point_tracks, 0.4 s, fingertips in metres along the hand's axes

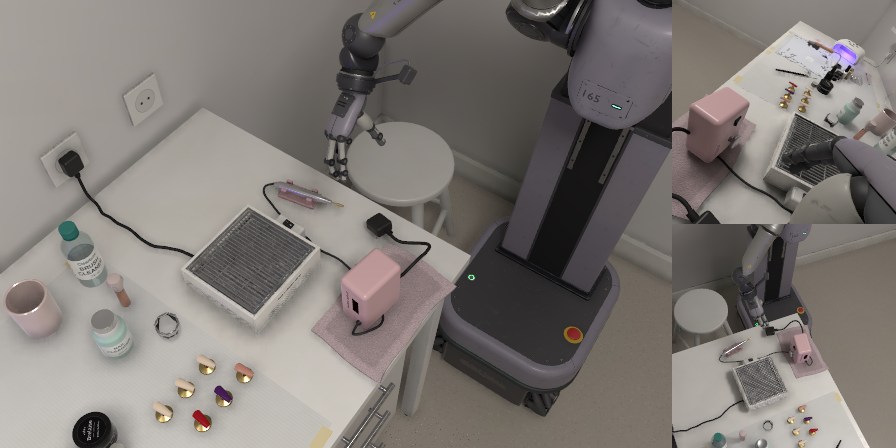R 42 -111 1128, 34 69 64, -71 63 -30, 81, tips 12 -10 103, 20 89 104, 6 89 106, -8 34 55. Camera 1029, -1 -60 -80
0: (335.8, 100.2, 1.051)
1: (380.3, 139.6, 1.143)
2: (338.7, 175.4, 1.113)
3 thumb: (0.012, -0.010, 0.103)
4 index: (0.020, 0.089, 0.104)
5 middle: (0.006, 0.089, 0.106)
6 ring: (-0.008, 0.034, 0.055)

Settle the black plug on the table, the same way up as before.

done
